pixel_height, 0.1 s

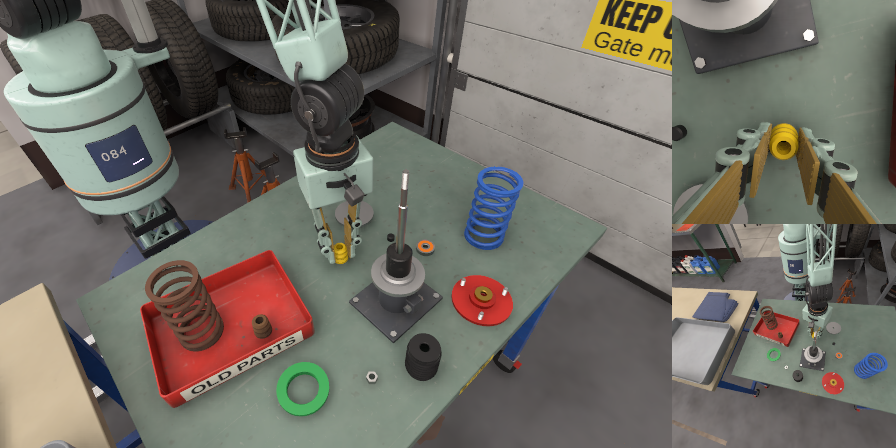R -31 627 550, 0 100 0, -94 0 -33, 31. Camera 665, -4 71 70, 100 6 0

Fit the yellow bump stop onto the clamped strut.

R338242054500500500496
